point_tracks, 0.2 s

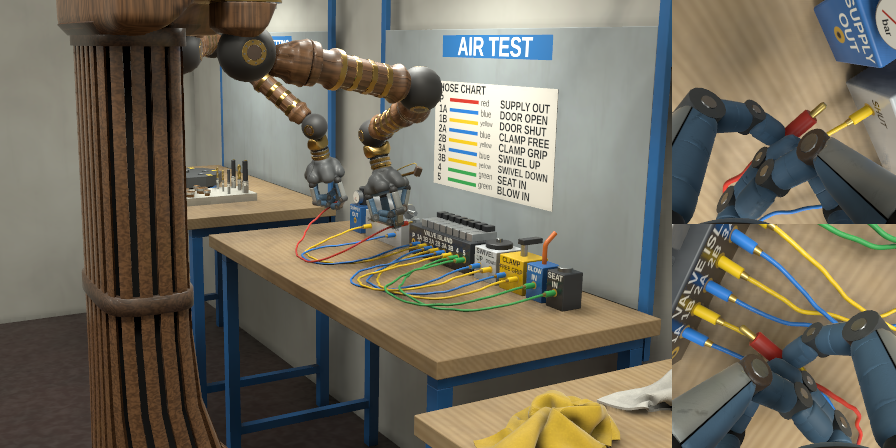R 174 16 2549, 25 97 -2, -95 24 -21, 0, tips 0 35 115, 12 0 157, 0 -7 140, -11 0 157. L -13 -46 2907, 19 91 36, 71 -38 59, 0, tips 0 -35 115, 11 -1 157, 0 7 139, -12 -1 157. Base. Camera 628, 0 -98 -20
0: (386.0, 187.6, 2.551)
1: (399.8, 227.9, 2.551)
2: (393.2, 229.5, 2.546)
3: (0.000, 0.035, 0.115)
4: (0.012, 0.000, 0.157)
5: (0.000, -0.007, 0.140)
6: (-0.011, 0.000, 0.157)
10: (323.8, 174.2, 2.864)
11: (333.3, 207.7, 2.913)
12: (328.9, 210.0, 2.901)
13: (0.000, -0.035, 0.115)
14: (0.011, -0.001, 0.157)
15: (0.000, 0.007, 0.139)
16: (-0.012, -0.001, 0.157)
base: (0.000, 0.000, 0.000)

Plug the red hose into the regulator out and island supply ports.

0: (381.6, 192.2, 2.582)
1: (396.3, 231.5, 2.585)
2: (390.0, 233.4, 2.579)
3: (0.000, 0.034, 0.121)
4: (0.004, 0.000, 0.152)
5: (0.000, -0.013, 0.131)
6: (-0.004, 0.000, 0.152)
10: (322.7, 178.7, 2.885)
11: (333.2, 211.9, 2.932)
12: (328.5, 214.1, 2.921)
13: (0.000, -0.034, 0.119)
14: (0.004, -0.001, 0.151)
15: (0.000, 0.013, 0.131)
16: (-0.004, -0.001, 0.151)
